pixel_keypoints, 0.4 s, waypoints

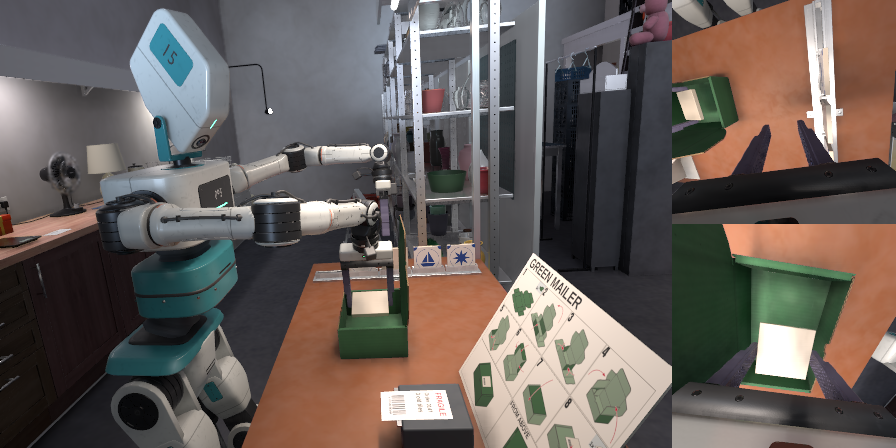R 89 201 1133, 10 89 45, -99 6 10, 94. L 164 27 1424, 6 100 1, 9 -2 100, 50. Base. Camera 552, -8 -97 -23

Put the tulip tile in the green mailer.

R532583525554646501515648500 L553458538554505553555513557 B500500500
